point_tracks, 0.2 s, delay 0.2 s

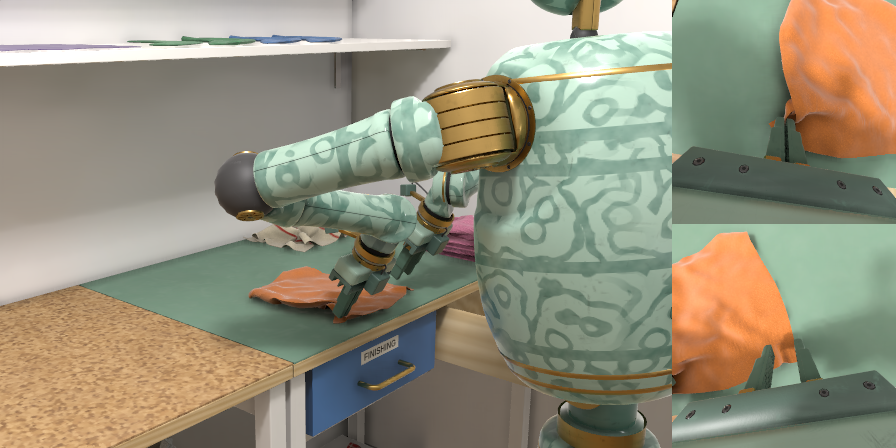R 130 89 1581, -39 76 51, 62 -19 76, 29. L 11 149 1423, -37 76 53, 65 -19 74, 2. Base. Camera 1312, 0 -97 -24
0: (429.4, 221.7, 1.519)
1: (394.5, 271.5, 1.562)
2: (408.6, 265.7, 1.599)
10: (368.0, 257.3, 1.360)
11: (345.1, 306.2, 1.431)
12: (337.1, 309.6, 1.415)
base: (0.000, 0.000, 0.000)

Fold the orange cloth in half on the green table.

0: (410.2, 207.9, 1.534)
1: (374.4, 258.3, 1.568)
2: (384.0, 252.6, 1.607)
10: (367.8, 257.6, 1.360)
11: (344.7, 306.7, 1.431)
12: (337.3, 309.8, 1.416)
